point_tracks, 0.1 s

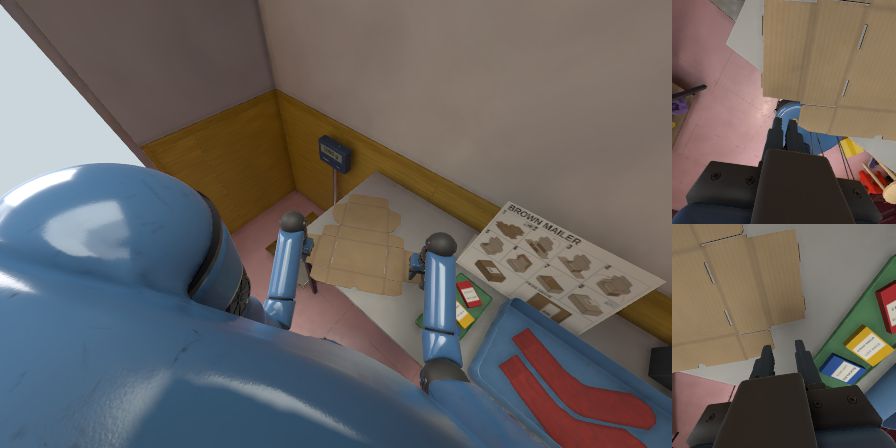R 288 187 798, 0 57 82, 98 17 -12, 32. L -129 125 855, 0 57 82, 96 24 -16, 8. Base. Camera 857, 0 -57 -82
0: (427.1, 260.8, 0.699)
1: (408.5, 273.9, 0.801)
2: (423.3, 276.8, 0.795)
10: (296.9, 239.7, 0.757)
11: (304.7, 256.8, 0.853)
12: (297.8, 254.8, 0.857)
base: (0.000, 0.000, 0.000)

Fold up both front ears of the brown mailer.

0: (420.8, 269.3, 0.721)
1: (407.9, 282.0, 0.821)
2: (413.4, 282.8, 0.819)
10: (299.9, 247.6, 0.771)
11: (306.2, 263.1, 0.868)
12: (301.4, 261.9, 0.871)
